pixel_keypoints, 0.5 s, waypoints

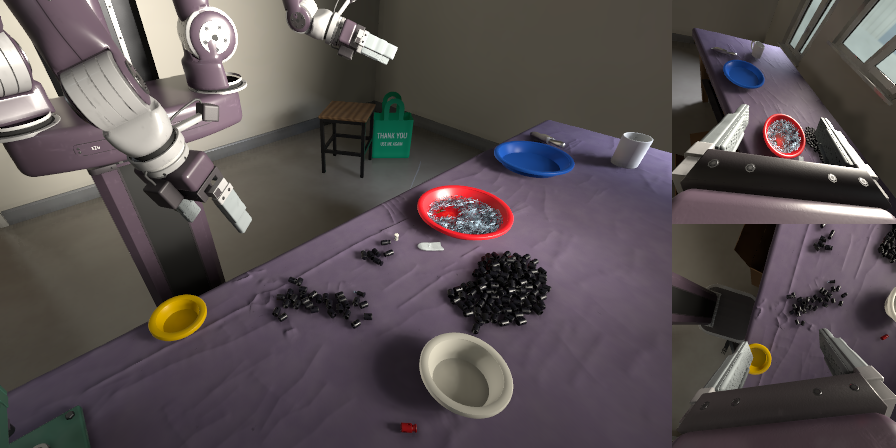R -188 -12 545, 24 57 78, 91 16 -39, 94. L 126 -413 850, 92 37 12, -1 33 -95, 94. Camera 1313, -2 -80 -61

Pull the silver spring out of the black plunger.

R355501634370550608421570615 L505283573550311577544312568
